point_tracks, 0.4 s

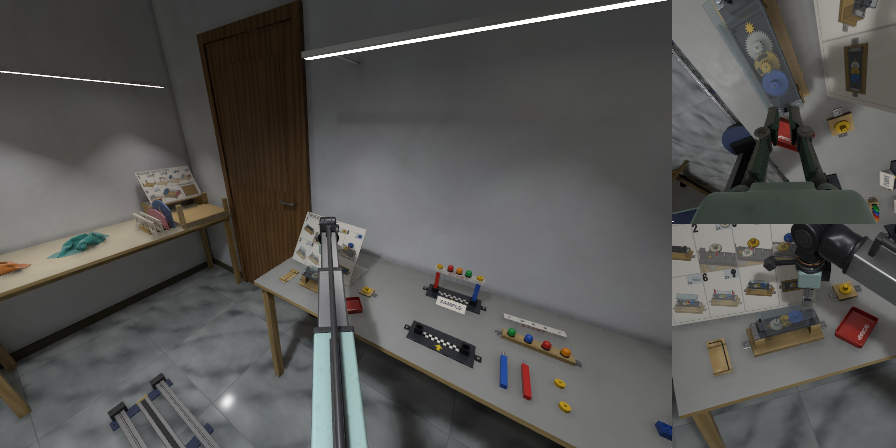R -35 212 1112, 0 92 40, 82 -23 52, 13. Camera 771, 0 -92 -40
0: (327.3, 245.6, 1.063)
1: (324.7, 269.0, 1.103)
2: (330.5, 266.7, 1.120)

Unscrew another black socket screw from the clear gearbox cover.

0: (328.7, 246.0, 1.059)
1: (325.6, 269.0, 1.103)
2: (332.3, 267.8, 1.111)
